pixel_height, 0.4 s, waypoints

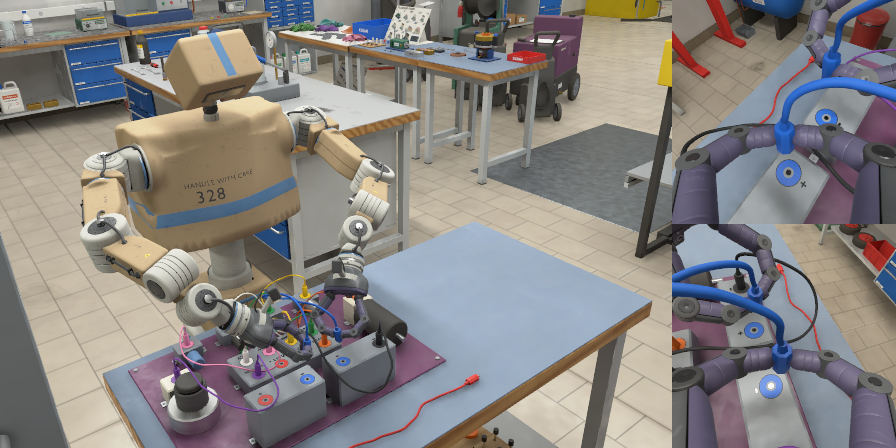R -81 728 947, 80 58 19, 25 -4 -97, 9, tips 0 -15 130, 0 11 131. L -29 738 986, -19 57 -80, -96 7 27, 8, tips 0 13 129, 0 -11 130. Base. Camera 906, -2 44 90, 100 4 0

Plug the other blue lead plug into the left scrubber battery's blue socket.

R311354150507498492491t500514491i500478482 L336343151493497510492t500479485i500534466 B500500500
